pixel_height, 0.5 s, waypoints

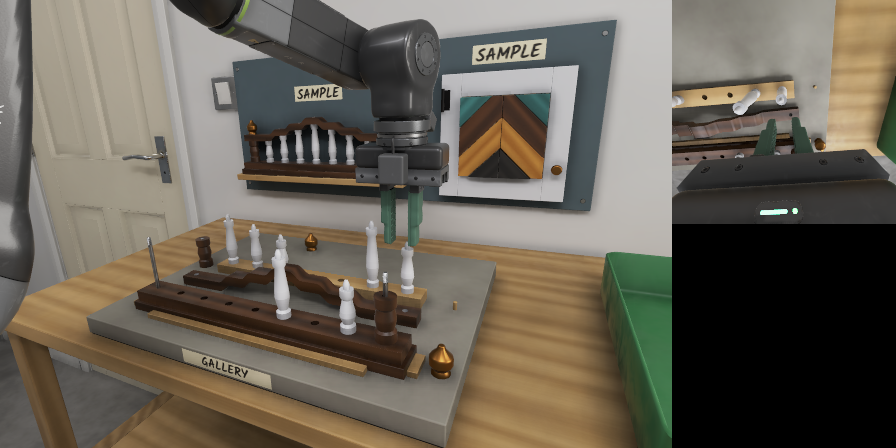R 80 182 523, 0 100 0, 90 0 -45, 22. Camera 327, -1 30 96, 100 5 0

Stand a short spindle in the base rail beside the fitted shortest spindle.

R406239127501500500500
